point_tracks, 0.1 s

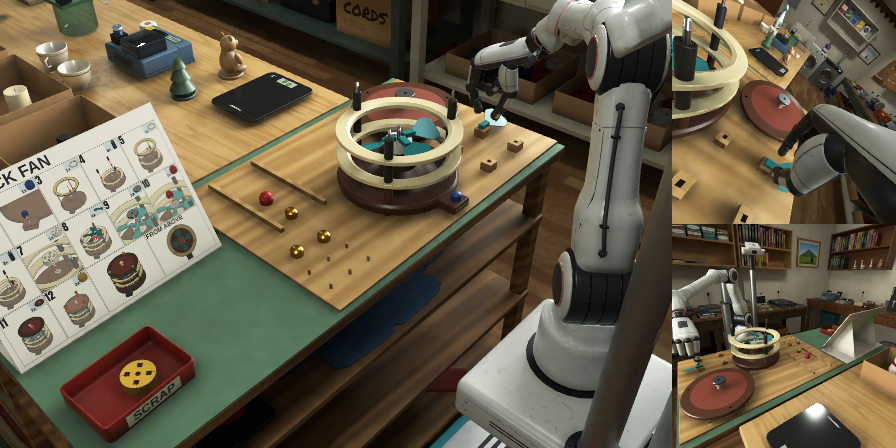R 347 -263 1616, -2 75 66, -74 -46 50, 9, tips 21 45 176, 24 88 178, 7 62 106, -14 57 94, -30 56 84. Base. Camera 883, -3 -78 -62
0: (495.3, 61.0, 1.536)
1: (491.8, 110.6, 1.609)
2: (481.3, 105.8, 1.623)
3: (0.021, 0.045, 0.176)
4: (0.024, 0.088, 0.178)
5: (0.007, 0.062, 0.106)
6: (-0.014, 0.057, 0.094)
7: (-0.030, 0.056, 0.084)
base: (0.000, 0.000, 0.000)

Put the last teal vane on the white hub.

0: (494.7, 68.2, 1.546)
1: (491.2, 117.1, 1.619)
2: (480.7, 112.3, 1.633)
4: (0.024, 0.089, 0.178)
7: (-0.030, 0.055, 0.084)
